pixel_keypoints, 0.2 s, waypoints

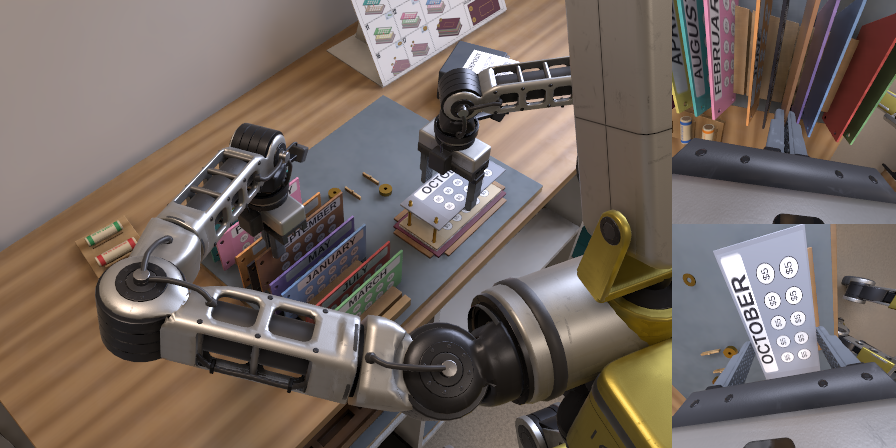R 195 -61 1164, 4 64 77, 72 52 -47, 85. L -93 36 1038, 4 64 77, 71 52 -47, 3. Base. Camera 956, -5 -64 -77

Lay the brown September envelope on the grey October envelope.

R615387517588440514631481518 L426423464440511468431501466 B500500500
